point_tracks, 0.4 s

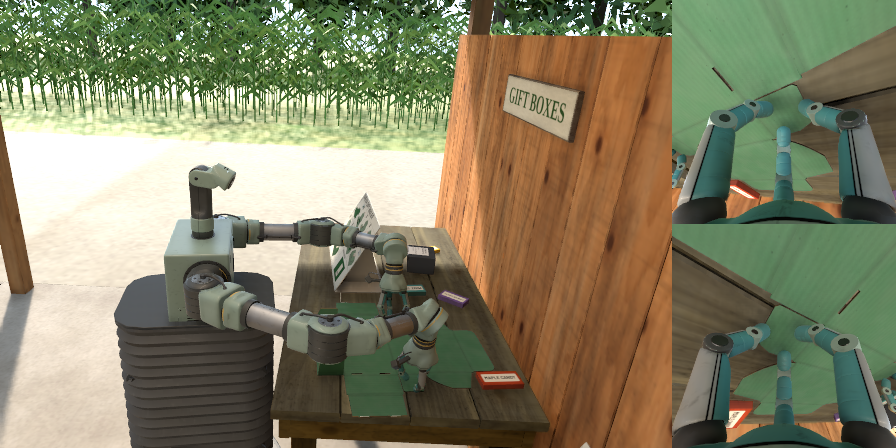R 218 430 1362, -7 83 55, -8 -56 83, 32, tips 0 -27 148, 19 11 146, -19 11 146. L 189 310 1667, -3 99 15, -10 -15 98, 33, tips 0 28 148, 20 -11 147, -19 -12 146. Base. Camera 904, 5 -93 -36
0: (420.7, 348.5, 1.296)
1: (415.7, 386.2, 1.340)
2: (411.8, 370.9, 1.383)
3: (0.000, -0.027, 0.148)
4: (0.019, 0.011, 0.146)
5: (-0.019, 0.011, 0.146)
10: (392.4, 280.2, 1.649)
11: (389.2, 312.0, 1.693)
12: (392.4, 317.2, 1.641)
13: (0.000, 0.028, 0.148)
14: (0.020, -0.011, 0.147)
15: (-0.019, -0.012, 0.146)
base: (0.000, 0.000, 0.000)

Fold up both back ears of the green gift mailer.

0: (421.2, 339.4, 1.294)
1: (415.2, 374.6, 1.347)
2: (412.3, 363.2, 1.378)
3: (0.000, -0.020, 0.146)
4: (0.020, 0.012, 0.146)
5: (-0.020, 0.012, 0.146)
10: (393.6, 274.4, 1.633)
11: (391.0, 307.8, 1.667)
12: (393.5, 311.3, 1.629)
13: (0.000, 0.019, 0.146)
14: (0.019, -0.012, 0.147)
15: (-0.020, -0.012, 0.147)
